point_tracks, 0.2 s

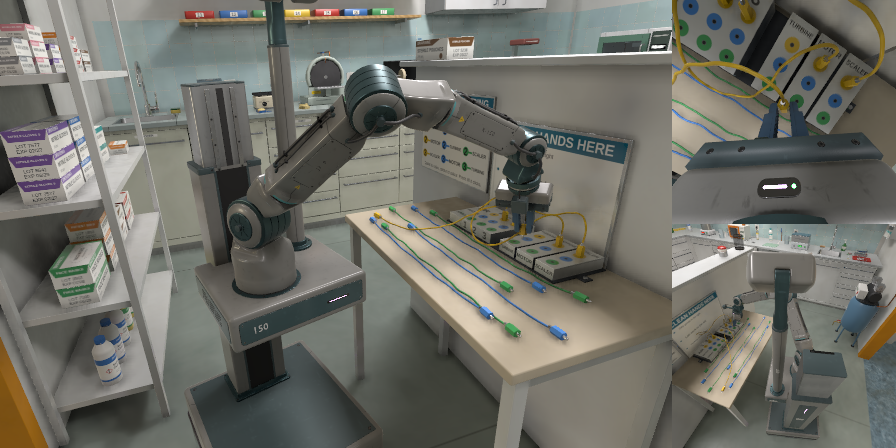R 451 6 970, 28 74 61, 82 14 -56, 16. Base. Camera 1193, -5 -93 -37
0: (522.4, 185.7, 0.898)
1: (514.6, 224.5, 0.980)
2: (530.6, 226.6, 0.960)
base: (0.000, 0.000, 0.000)

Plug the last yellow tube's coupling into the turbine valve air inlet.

0: (524.4, 187.6, 0.919)
1: (524.7, 220.6, 1.004)
2: (533.3, 222.2, 0.991)
